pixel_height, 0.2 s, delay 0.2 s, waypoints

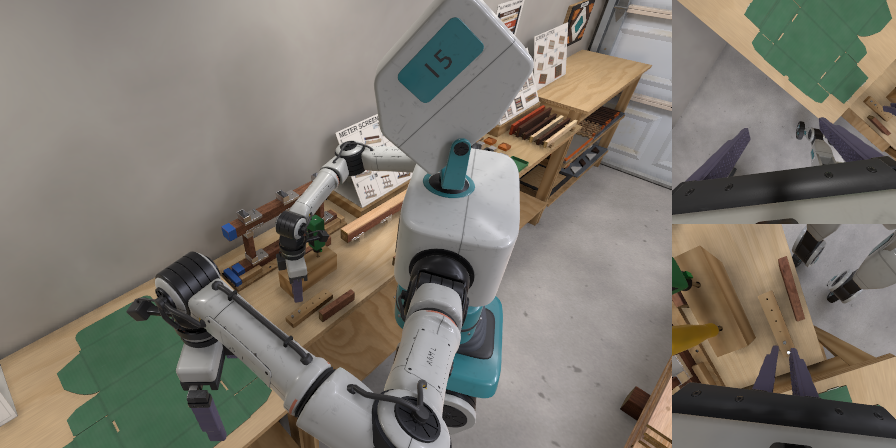R -117 914 776, 0 100 0, 25 0 -97, 21. L -184 637 339, 0 100 0, -2 0 100, 128. Base. Camera 1020, 0 64 77, 100 1 0

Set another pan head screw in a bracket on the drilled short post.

R297297089 L225389383 B500500500
